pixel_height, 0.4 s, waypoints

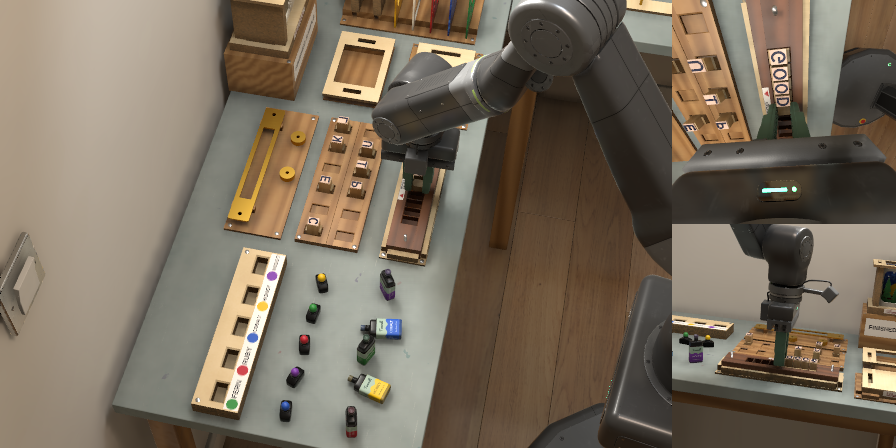R 103 1397 1062, 0 100 0, 98 0 -22, 17. Camera 1432, -1 82 58, 100 2 0

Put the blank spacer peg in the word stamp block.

R417182035500501500513
